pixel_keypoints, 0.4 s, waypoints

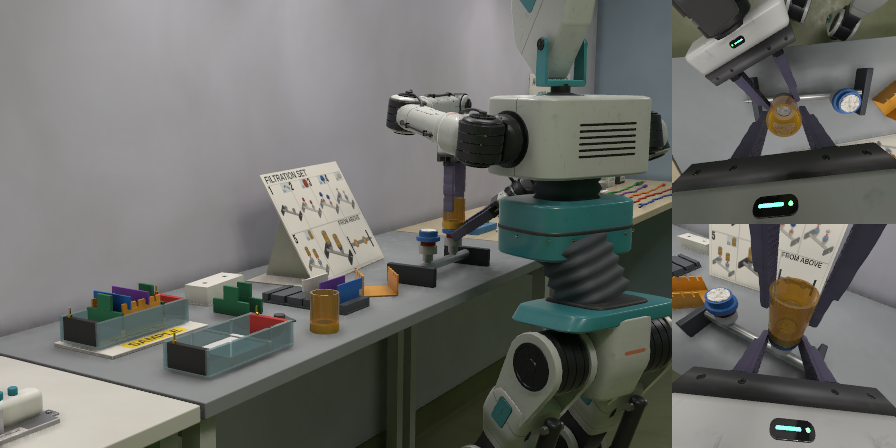R 316 24 2468, -81 54 25, 19 -16 97, 56. L 307 -48 2459, 0 99 16, -49 14 -86, 57. Base. Camera 1281, 0 -99 -15

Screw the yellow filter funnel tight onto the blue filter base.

R658475500618516502620510498 L617402500603472511629470489 B500500500
